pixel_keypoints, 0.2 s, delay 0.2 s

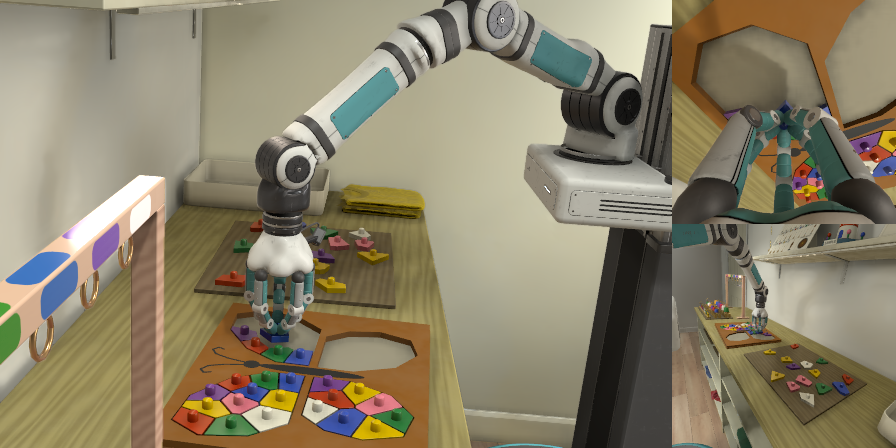R -90 152 1233, -7 96 29, 4 29 -96, 9, tips 0 -13 146, 12 -4 146, 7 10 146, -7 10 146, -12 -4 146. Base. Camera 1313, 7 -96 -28

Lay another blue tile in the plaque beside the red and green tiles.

R445539500441644497441653503t500507496i488504493m493491494r507490493l512504492 B500500500
